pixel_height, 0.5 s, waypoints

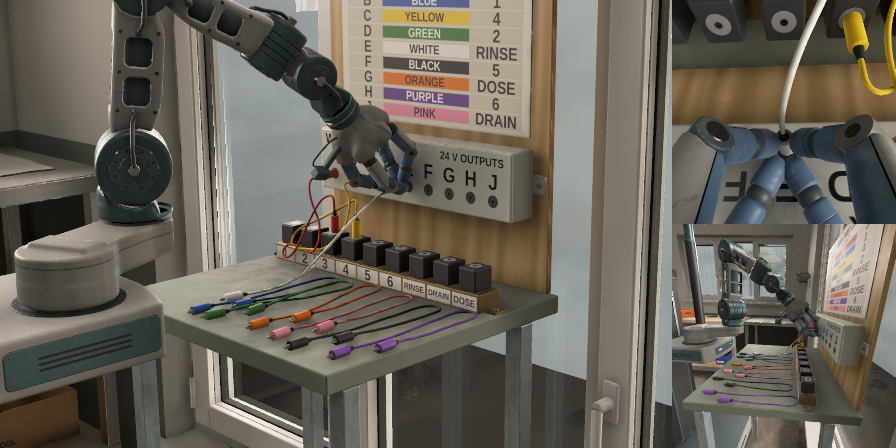R 94 356 1831, 53 73 43, -5 -48 87, 10, tips 0 -18 156, 19 0 156, 0 11 153, -10 0 153. Base. Camera 523, -1 23 97, 100 2 0

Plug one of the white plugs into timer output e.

R398178167500500500490t500516492i476500487m500483490r517500490 B500500500
